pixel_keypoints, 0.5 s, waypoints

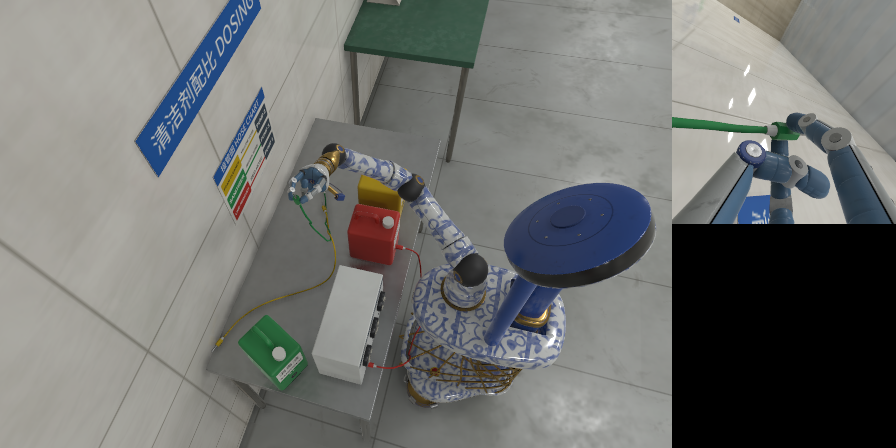R -99 -69 1286, -37 56 -74, 7 -78 -62, 23, tips 0 29 102, 14 3 150, -14 3 150. Base. Camera 2559, -8 -52 -85

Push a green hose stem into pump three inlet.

R481423490462459483462445491t500499501i484498494m515497493
